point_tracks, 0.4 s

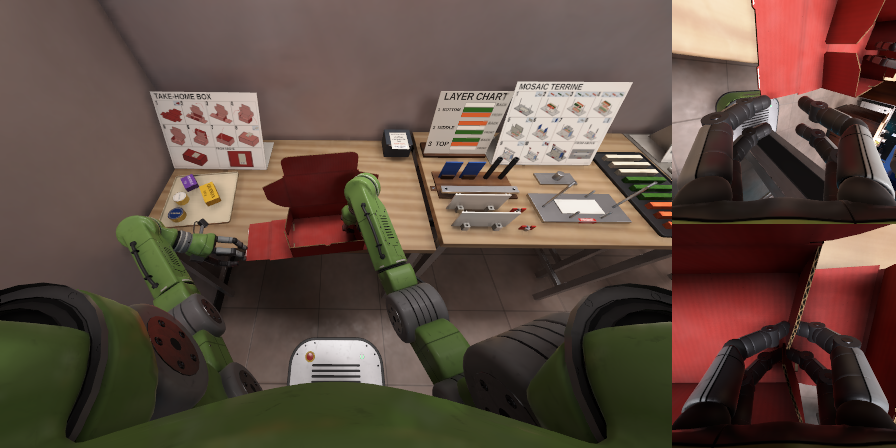R 63 7 815, -2 37 93, 99 -12 7, 0, tips 18 1 143, 18 14 144, -18 8 146, -18 -5 146. L -316 102 728, 66 32 68, 74 -44 -51, 29, tips 18 23 147, 18 -23 147, -18 -23 147, -18 23 146. Base. Head 0 57. Camera 726, 0 -54 -84
0: (356.0, 211.0, 0.703)
1: (349.6, 225.3, 0.814)
2: (355.0, 224.6, 0.815)
3: (0.018, 0.001, 0.143)
4: (0.018, 0.014, 0.144)
5: (-0.018, 0.008, 0.146)
6: (-0.018, -0.005, 0.146)
10: (198.2, 244.9, 0.646)
11: (241.9, 251.6, 0.715)
12: (234.0, 257.1, 0.740)
13: (0.018, 0.023, 0.147)
14: (0.018, -0.023, 0.147)
15: (-0.018, -0.023, 0.147)
16: (-0.018, 0.023, 0.146)
base: (0.000, 0.000, 0.000)
head: (0.001, 1.002)

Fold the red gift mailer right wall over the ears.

0: (355.6, 212.5, 0.709)
1: (349.3, 226.9, 0.819)
2: (354.6, 226.2, 0.821)
3: (0.017, 0.017, 0.133)
4: (0.020, -0.015, 0.129)
5: (-0.016, -0.028, 0.120)
6: (-0.016, 0.029, 0.121)
10: (209.5, 250.3, 0.690)
11: (249.7, 256.3, 0.759)
12: (241.9, 261.4, 0.784)
